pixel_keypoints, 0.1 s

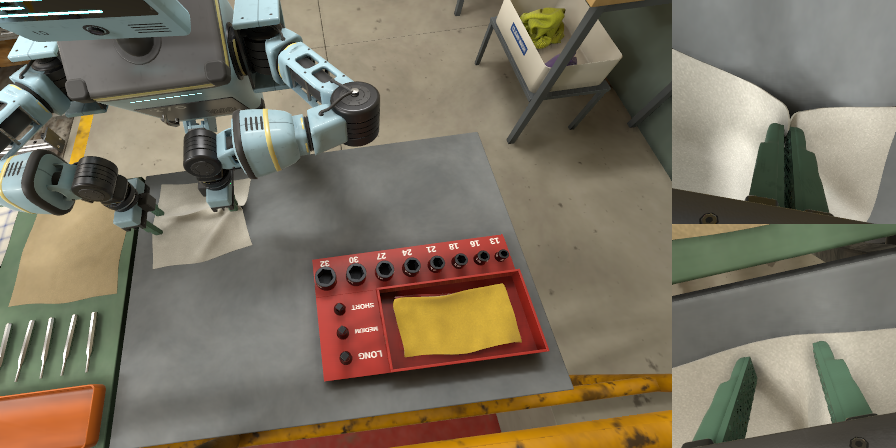R -459 -6 867, 12 40 91, -14 -90 42, 44. L -257 -47 839, 0 43 90, 15 89 -42, 3. Base. Camera 775, -6 -41 -91

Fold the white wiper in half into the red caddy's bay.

R292465507322515504324479508 L381432500397478498397463502 B500500500
